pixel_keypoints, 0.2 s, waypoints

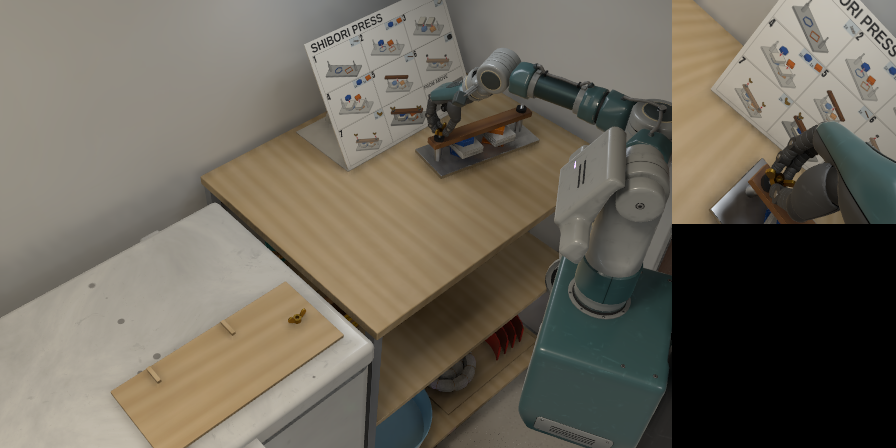R 236 -212 1747, -2 71 71, -73 -49 47, 7, tips 15 36 124, 24 59 125, 6 57 125, -10 43 56, -22 42 51. Base. Camera 1179, 0 -71 -70

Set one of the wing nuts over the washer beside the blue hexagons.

R611291501607361502600355500t502511497i499493498m500495498r500500500l501499501 B500500500
